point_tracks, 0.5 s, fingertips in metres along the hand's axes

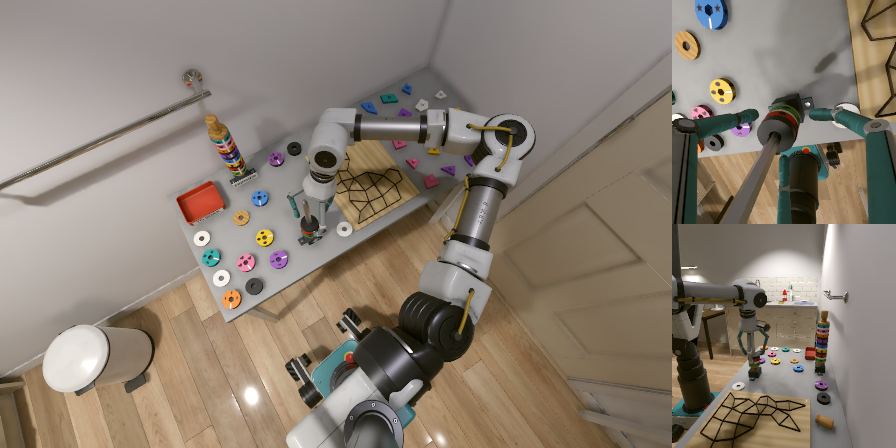R -68 -13 913, -18 51 84, 96 30 2, 75, tips 0 -44 200, 38 22 200, -38 22 200. Camera 1720, 0 -36 -93
0: (316.9, 194.1, 0.812)
1: (296.0, 213.7, 0.912)
2: (327.1, 223.4, 0.914)
3 thumb: (0.000, -0.044, 0.200)
4 index: (0.038, 0.022, 0.200)
5 middle: (-0.038, 0.022, 0.200)

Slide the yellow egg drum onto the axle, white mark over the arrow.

0: (313.2, 173.7, 0.708)
1: (290.8, 197.6, 0.810)
2: (326.1, 208.3, 0.811)
4 index: (0.038, 0.021, 0.200)
5 middle: (-0.039, 0.022, 0.200)
